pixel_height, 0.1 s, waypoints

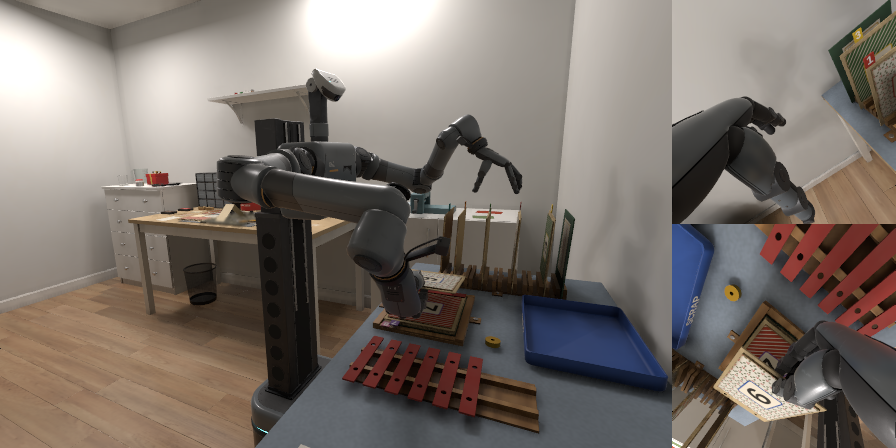R 155 254 638, 46 13 88, -3 99 -14, 0, tips 17 39 123, 24 55 125, 6 54 124, -14 43 56. L 503 116 1097, 0 100 0, -89 0 46, 96, tips 17 13 122, 29 -106 123, 6 -107 125, -18 -107 121. Base. Camera 348, -1 19 98, 100 3 0

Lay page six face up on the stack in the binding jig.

R418291084t504524490i499486494m500489494r500500500 L495188233 B500500501
